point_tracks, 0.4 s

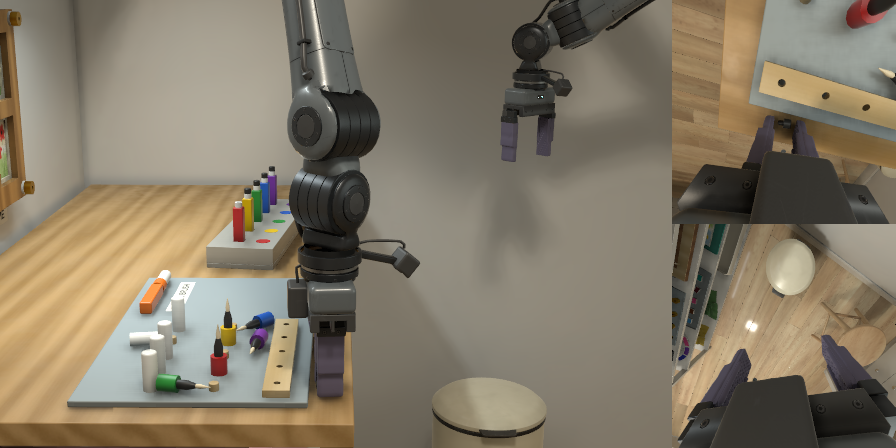R 366 -138 1753, -1 97 25, 77 -15 62, 94. L -8 174 1029, -1 97 25, -9 -25 97, 27. Base. Camera 437, 0 -97 -25
0: (529.3, 88.1, 1.723)
1: (506.3, 154.1, 1.717)
2: (544.1, 148.0, 1.788)
10: (328.4, 276.0, 0.999)
11: (326.1, 369.5, 1.051)
12: (329.5, 386.5, 1.006)
base: (0.000, 0.000, 0.000)

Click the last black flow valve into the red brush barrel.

0: (529.3, 88.2, 1.723)
1: (506.2, 154.2, 1.717)
2: (544.1, 148.1, 1.788)
10: (328.4, 276.5, 0.999)
11: (326.9, 374.8, 1.038)
12: (328.4, 382.0, 1.019)
